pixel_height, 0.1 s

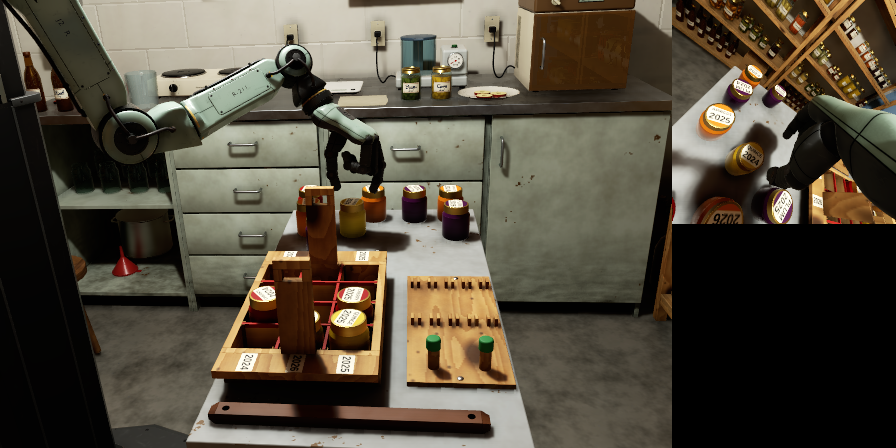R 19 409 1195, -4 99 -14, 96 1 -28, 37, tips 19 17 149, 19 95 150, 8 53 89, -13 48 80. Base. Camera 531, -2 38 92, 100 5 0

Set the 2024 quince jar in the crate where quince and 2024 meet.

R351182116501496500501t500500500i500499500m500500500r500500499 B500500500
